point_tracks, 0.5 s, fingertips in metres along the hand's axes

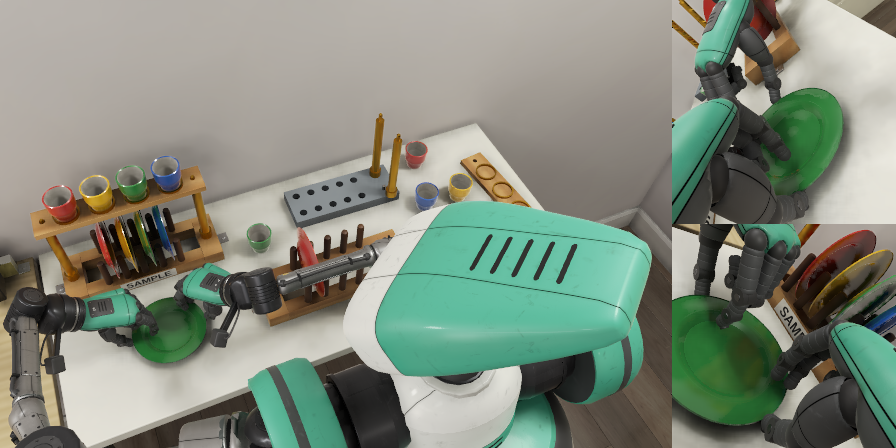R -266 162 1229, -25 48 84, -86 -52 4, 30, tips 14 24 124, 23 69 126, 6 69 126, -10 40 66, -21 39 59. L -364 209 1195, 20 52 83, -90 44 -6, 19, tips 15 -22 125, 15 -69 125, 7 -44 74, -10 -40 66, -22 -39 59. Base. Camera 1946, 2 -60 -80
0: (201.0, 282.1, 1.128)
1: (207.5, 314.1, 1.228)
2: (185.4, 300.5, 1.230)
3 thumb: (0.014, 0.024, 0.124)
4 index: (0.023, 0.069, 0.126)
5 middle: (0.006, 0.069, 0.126)
6 ring: (-0.010, 0.040, 0.066)
7 little: (-0.021, 0.039, 0.059)
10: (108.4, 308.6, 1.096)
11: (130.5, 339.4, 1.194)
12: (149.6, 330.1, 1.196)
13 thumb: (0.015, -0.022, 0.125)
14 index: (0.015, -0.069, 0.125)
15 middle: (0.007, -0.044, 0.074)
16 ring: (-0.010, -0.040, 0.066)
17 little: (-0.022, -0.039, 0.059)
base: (0.000, 0.000, 0.000)

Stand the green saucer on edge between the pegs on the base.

0: (200.3, 282.0, 1.127)
1: (206.6, 314.0, 1.227)
2: (184.8, 300.6, 1.229)
3 thumb: (0.016, 0.025, 0.124)
4 index: (0.023, 0.069, 0.125)
7 little: (-0.022, 0.039, 0.059)
10: (86.5, 318.7, 1.093)
11: (131.4, 338.4, 1.193)
12: (144.9, 328.0, 1.185)
13 thumb: (0.015, -0.026, 0.124)
15 middle: (0.006, -0.043, 0.074)
16 ring: (-0.010, -0.040, 0.065)
17 little: (-0.021, -0.039, 0.059)
